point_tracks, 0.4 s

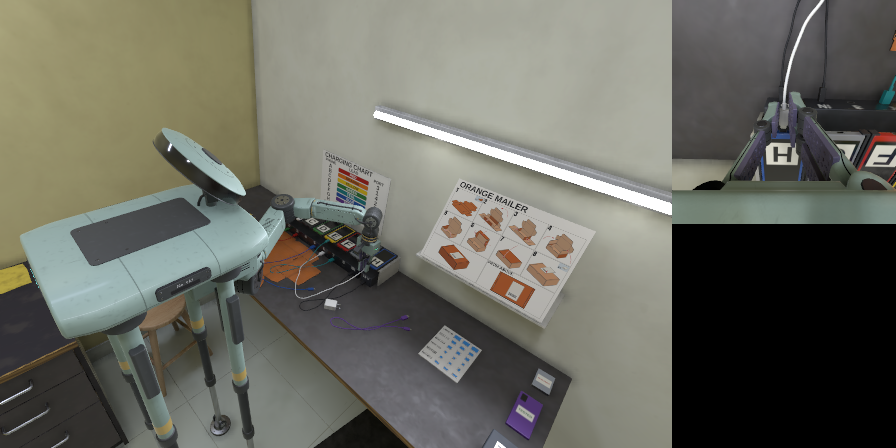R 122 183 1460, -8 84 54, -73 -42 54, 11. Base. Camera 1808, 8 -83 -55
0: (367.4, 243.2, 1.395)
1: (366.6, 267.7, 1.452)
2: (360.8, 264.1, 1.469)
base: (0.000, 0.000, 0.000)

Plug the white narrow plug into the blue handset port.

0: (369.1, 242.1, 1.403)
1: (367.3, 265.8, 1.463)
2: (363.7, 263.5, 1.474)
